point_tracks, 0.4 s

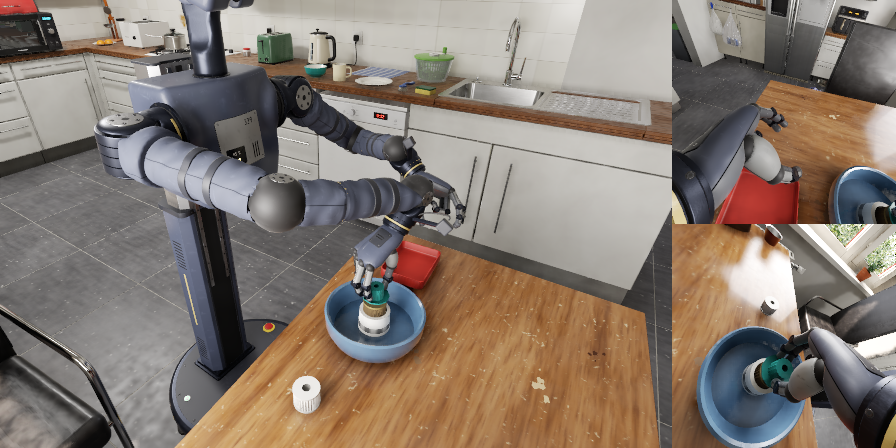R 86 139 861, 0 86 52, -82 30 -49, 33, tips 15 23 124, 24 71 126, 6 71 126, -10 40 66, -22 39 59. L 255 -6 987, -4 97 -23, -100 -3 5, 68, tips 15 -5 124, 24 -89 126, 6 -88 125, -10 -40 66, -21 -39 60. Base. Camera 689, 0 -85 -52
0: (378.1, 241.4, 0.799)
1: (384.4, 283.4, 0.874)
2: (365.5, 292.6, 0.848)
3: (0.015, 0.023, 0.124)
4: (0.024, 0.071, 0.126)
5: (0.006, 0.071, 0.126)
6: (-0.010, 0.040, 0.066)
7: (-0.022, 0.039, 0.059)
10: (437.8, 174.4, 1.014)
11: (420.6, 220.0, 0.989)
12: (456.8, 221.1, 0.985)
13: (0.015, -0.005, 0.124)
14: (0.024, -0.089, 0.126)
15: (0.006, -0.088, 0.125)
16: (-0.010, -0.040, 0.066)
17: (-0.021, -0.039, 0.060)
base: (0.000, 0.000, 0.000)

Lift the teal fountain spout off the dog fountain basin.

0: (378.1, 241.8, 0.800)
1: (387.0, 289.8, 0.858)
2: (362.7, 286.5, 0.867)
3: (0.014, 0.024, 0.124)
5: (0.006, 0.070, 0.126)
7: (-0.021, 0.040, 0.059)
10: (437.7, 174.5, 1.015)
11: (420.5, 220.0, 0.990)
12: (456.7, 221.1, 0.985)
15: (0.007, -0.088, 0.125)
16: (-0.010, -0.040, 0.067)
17: (-0.021, -0.039, 0.059)
